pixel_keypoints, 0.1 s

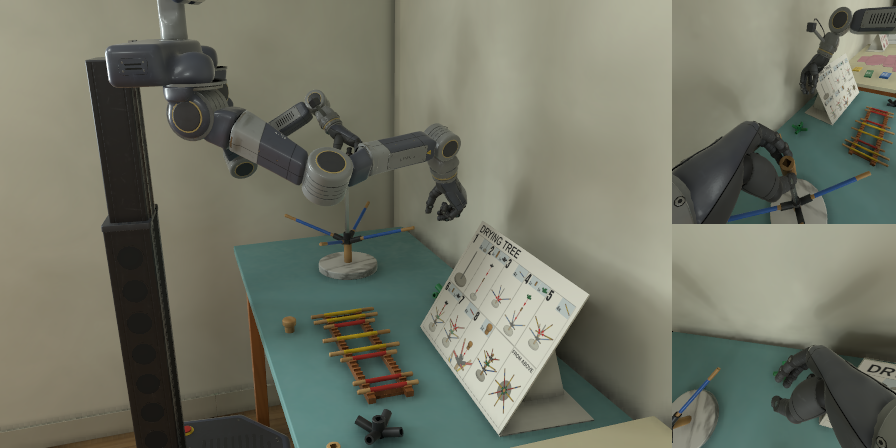R 252 -31 1514, -42 59 69, 90 35 24, 18, tips 15 30 125, 24 64 126, 7 63 125, -10 40 66, -21 39 59. L 31 -164 1742, -8 98 -16, -96 -3 29, 18, tips 15 -29 124, 23 -62 125, 6 -61 125, -10 -43 56, -22 -42 51. Base. Camera 718, -3 -95 -32

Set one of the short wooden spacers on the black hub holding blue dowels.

R624435500590475499605485500t499500500i500500500m500500500r500500500l500500500 L513358501505417500514417502t500491498i499504499m500505498r500500501l500500500 B500500500
